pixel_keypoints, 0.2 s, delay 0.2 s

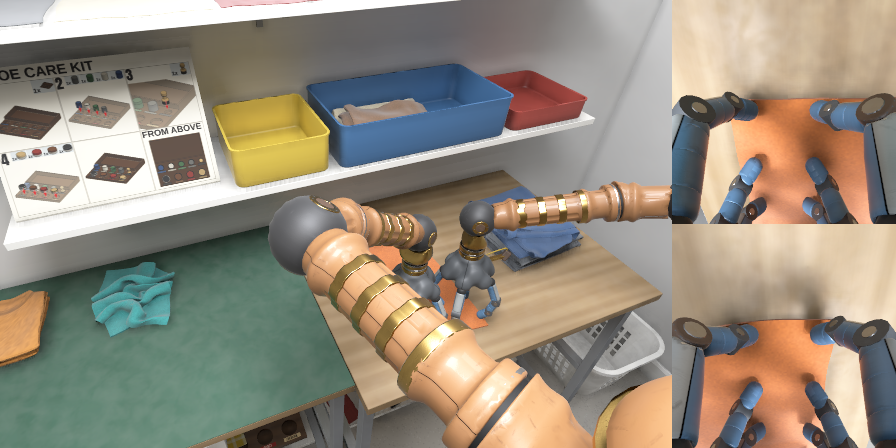R 331 219 1146, 2 82 57, -43 52 -73, 84, tips 0 -52 179, 52 0 179, 0 52 179, -52 0 179. L 186 250 1106, 3 82 57, -90 -23 37, 85, tips 0 52 179, 52 0 179, 0 -52 179, -52 0 179. Base. Camera 920, 1 -77 -64

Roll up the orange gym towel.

R629571502627603504617644499i500500500m500500500r500500500 L575594502551635503592656500t500500500i500500500m500500500r500500500 B500500500
